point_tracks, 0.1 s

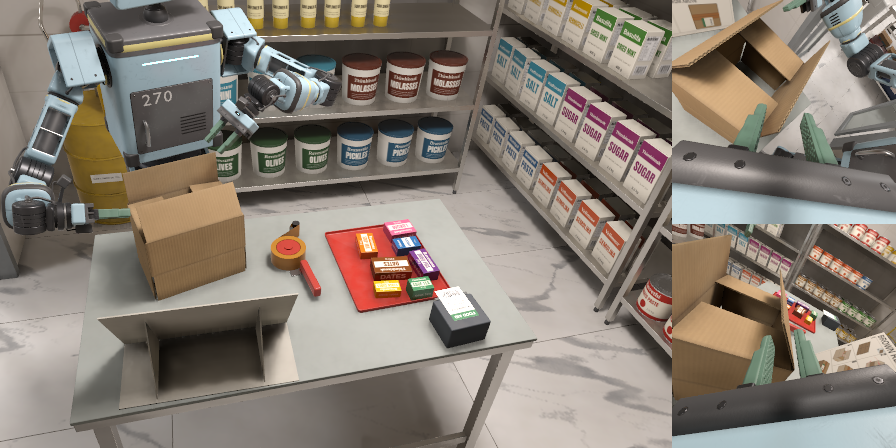R -534 -27 1350, 88 -5 47, 47 -6 -88, 26. L -346 -229 1533, -67 75 -3, -73 -64 23, 43. Base. Camera 1124, 6 -79 -61
0: (70.5, 214.6, 1.294)
1: (122.4, 213.1, 1.370)
2: (124.5, 211.7, 1.330)
10: (242.5, 112.1, 1.536)
11: (207.1, 136.4, 1.540)
12: (222.0, 149.8, 1.526)
base: (0.000, 0.000, 0.000)

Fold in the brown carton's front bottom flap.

0: (71.0, 214.4, 1.294)
1: (122.8, 213.0, 1.371)
2: (124.9, 211.6, 1.330)
10: (252.2, 118.7, 1.578)
11: (214.9, 138.4, 1.573)
12: (226.9, 150.6, 1.546)
